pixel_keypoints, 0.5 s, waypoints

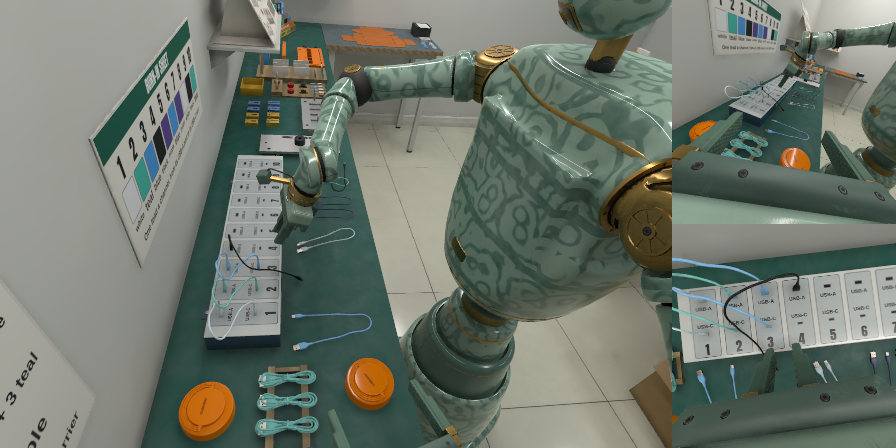R -129 22 834, -46 66 60, -18 -73 66, 23. L 54 238 479, -38 -48 79, 93 -18 33, 110. Base. Camera 717, 9 -74 -66

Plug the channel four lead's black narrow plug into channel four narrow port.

R479508511468569526464546522 L592890500
